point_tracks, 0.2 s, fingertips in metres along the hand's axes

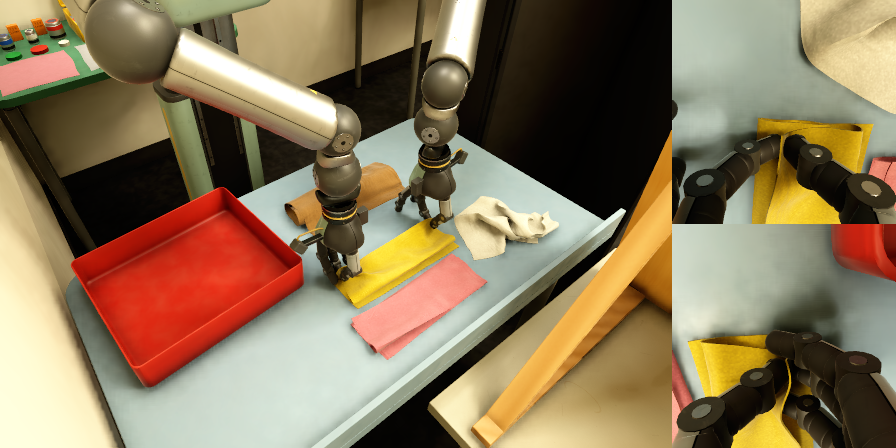R 14 91 882, 5 74 67, -59 -52 62, 0, tips 0 -5 145, 23 -2 145, 0 10 150, -23 -3 144. L 202 -10 974, 11 71 70, 60 51 -62, 0, tips 0 8 146, 23 -77 145, 0 -6 148, -23 -78 145. Base. Camera 714, -2 -71 -70
0: (339.3, 224.6, 0.802)
1: (345.2, 273.9, 0.876)
2: (339.0, 267.8, 0.889)
3 thumb: (0.000, -0.005, 0.145)
4 index: (0.023, -0.002, 0.145)
5 middle: (0.000, 0.010, 0.150)
6 ring: (-0.023, -0.003, 0.144)
10: (432.6, 173.8, 0.891)
11: (434.1, 220.7, 0.968)
12: (427.2, 215.9, 0.980)
13 thumb: (0.000, 0.008, 0.146)
14 index: (0.023, -0.077, 0.145)
15 middle: (0.000, -0.006, 0.148)
16 ring: (-0.023, -0.078, 0.145)
base: (0.000, 0.000, 0.000)

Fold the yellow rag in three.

0: (339.2, 224.4, 0.803)
1: (344.9, 273.5, 0.877)
2: (338.6, 267.4, 0.890)
3 thumb: (0.000, 0.006, 0.140)
4 index: (0.023, -0.003, 0.144)
5 middle: (0.000, -0.004, 0.144)
6 ring: (-0.023, -0.004, 0.144)
10: (432.5, 173.8, 0.892)
11: (433.5, 220.4, 0.970)
12: (426.7, 215.6, 0.983)
13 thumb: (0.000, -0.004, 0.140)
15 middle: (0.000, 0.012, 0.138)
16 ring: (-0.023, -0.077, 0.145)
